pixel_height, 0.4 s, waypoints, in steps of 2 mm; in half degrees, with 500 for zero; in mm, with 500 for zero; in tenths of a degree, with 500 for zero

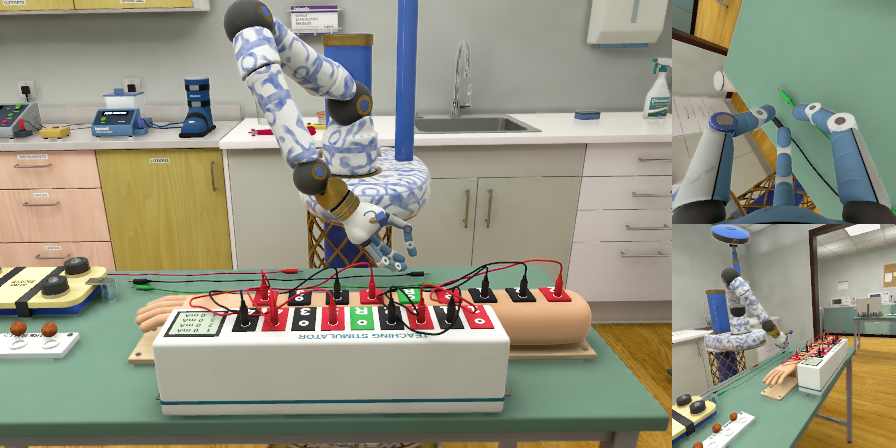R 130 428 975, 72 70 0, -70 72 0, 24, tips 0 -20 147, 17 10 147, -17 10 147. Base. Camera 1297, -1 34 94, 100 2 0

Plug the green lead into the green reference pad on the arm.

R411271418500502499499t500500500i500501500m500499500 B500500500
